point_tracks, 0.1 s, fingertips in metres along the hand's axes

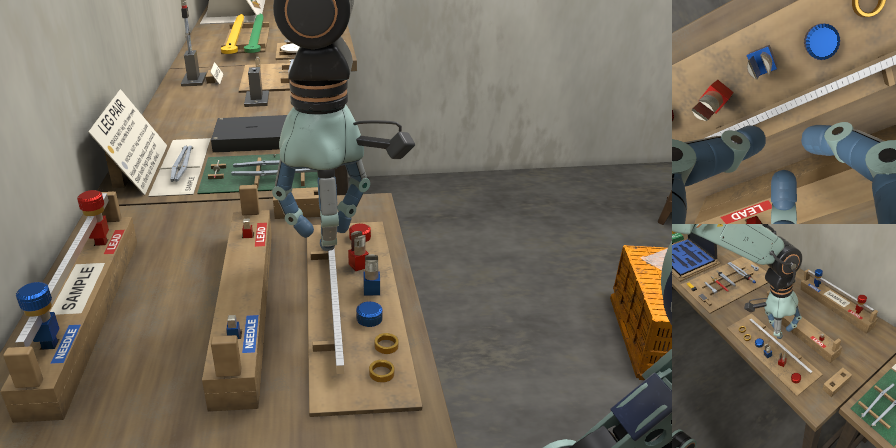R -13 5 753, 3 87 49, -79 32 -53, 29, tips 0 -23 146, 19 11 147, -20 11 147. Camera 477, -3 -86 -50
0: (319.6, 129.9, 0.694)
1: (340.2, 220.7, 0.766)
2: (306.5, 234.5, 0.740)
3 thumb: (0.000, -0.023, 0.146)
4 index: (0.019, 0.011, 0.147)
5 middle: (-0.020, 0.011, 0.147)

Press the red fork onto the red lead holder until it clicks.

0: (344.2, 119.6, 0.726)
1: (364.5, 207.7, 0.796)
2: (329.5, 218.7, 0.776)
4 index: (0.020, 0.011, 0.147)
